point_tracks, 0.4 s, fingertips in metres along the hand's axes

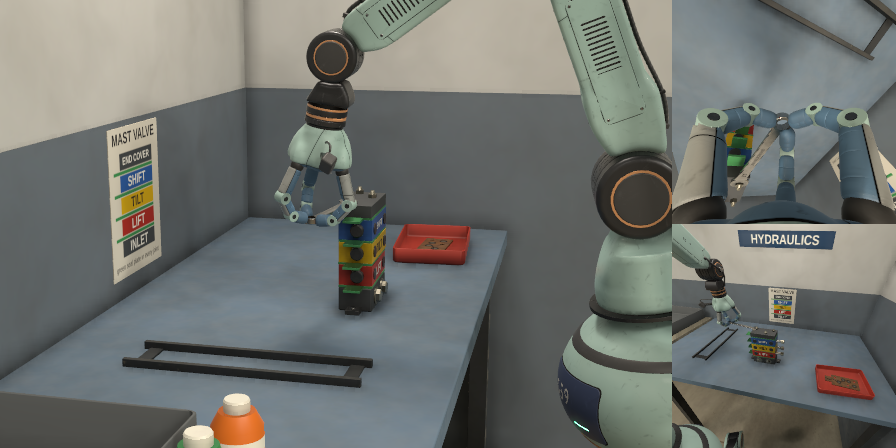R -40 -1 1513, -16 95 28, -91 -25 33, 13, tips 0 -17 131, 13 6 130, -8 9 131. Base. Camera 505, 0 -98 -22
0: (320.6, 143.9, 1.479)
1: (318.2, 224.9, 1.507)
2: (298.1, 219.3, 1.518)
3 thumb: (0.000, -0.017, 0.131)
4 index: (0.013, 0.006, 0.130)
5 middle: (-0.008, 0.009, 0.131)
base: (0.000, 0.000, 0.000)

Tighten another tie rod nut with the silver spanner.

0: (309.8, 142.7, 1.485)
1: (304.1, 222.2, 1.516)
2: (292.5, 218.6, 1.525)
3 thumb: (-0.001, -0.006, 0.125)
4 index: (-0.001, -0.003, 0.120)
5 middle: (0.006, 0.000, 0.114)
